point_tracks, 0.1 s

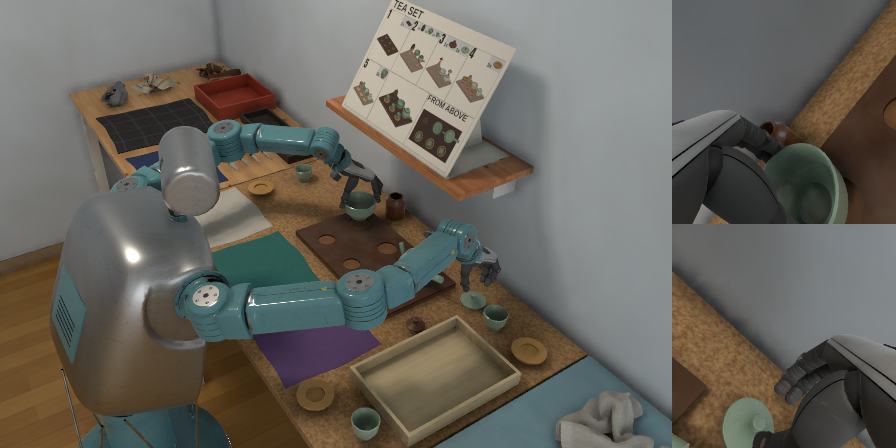R 342 145 1567, -1 81 59, 85 -30 43, 41, tips 15 19 124, 21 75 125, 4 75 125. L 71 -66 1814, -1 81 59, -93 20 -30, 90, tips 15 9 124, 21 -98 126, 4 -94 125. Base. Camera 1098, 1 -81 -59
0: (481.6, 243.4, 1.497)
1: (465.2, 286.6, 1.554)
2: (484.0, 278.0, 1.580)
3: (0.015, 0.019, 0.124)
4: (0.021, 0.075, 0.125)
5: (0.004, 0.075, 0.125)
10: (361.7, 163.3, 1.744)
11: (341.9, 203.5, 1.798)
12: (377.7, 196.2, 1.831)
13: (0.015, 0.009, 0.124)
14: (0.021, -0.098, 0.126)
15: (0.004, -0.094, 0.125)
base: (0.000, 0.000, 0.000)

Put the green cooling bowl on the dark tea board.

0: (481.6, 243.6, 1.497)
1: (465.1, 286.7, 1.554)
2: (483.9, 278.2, 1.581)
4: (0.021, 0.076, 0.125)
10: (367.9, 168.6, 1.723)
11: (350.0, 208.4, 1.781)
12: (381.7, 202.3, 1.807)
13: (0.015, -0.008, 0.127)
14: (0.021, -0.092, 0.128)
15: (0.004, -0.087, 0.125)
